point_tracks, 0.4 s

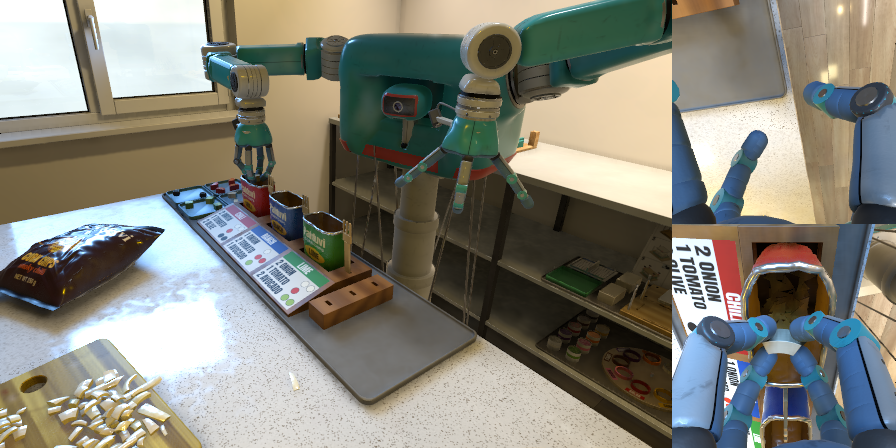R -190 -115 1013, -1 91 41, 99 8 -15, 19, tips 0 -16 123, 15 0 123, 0 16 123, -16 0 124. L 191 -38 658, -5 90 44, 33 -40 86, 40, tips 0 26 123, 95 0 110, 0 -26 123, -96 0 109. Base. Camera 449, 2 -91 -42
0: (251.5, 123.8, 0.964)
1: (247.1, 174.2, 1.016)
2: (262.7, 175.3, 1.010)
3: (0.000, -0.016, 0.123)
4: (0.015, 0.000, 0.123)
5: (0.000, 0.016, 0.123)
6: (-0.016, 0.000, 0.124)
10: (474.2, 119.9, 0.606)
11: (460.4, 191.7, 0.684)
12: (457.3, 205.0, 0.633)
13: (0.000, 0.026, 0.123)
14: (0.095, 0.000, 0.110)
15: (0.000, -0.026, 0.123)
16: (-0.096, 0.000, 0.109)
base: (0.000, 0.000, 0.000)

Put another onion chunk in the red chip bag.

0: (251.5, 123.8, 0.964)
1: (245.9, 174.1, 1.017)
2: (263.9, 175.3, 1.010)
3: (0.000, -0.019, 0.124)
4: (0.018, 0.000, 0.123)
5: (0.000, 0.019, 0.124)
6: (-0.020, 0.000, 0.123)
10: (474.1, 119.9, 0.606)
11: (460.4, 191.5, 0.684)
12: (457.2, 204.9, 0.633)
13: (0.000, 0.027, 0.123)
14: (0.097, 0.000, 0.108)
15: (0.000, -0.027, 0.123)
base: (0.000, 0.000, 0.001)
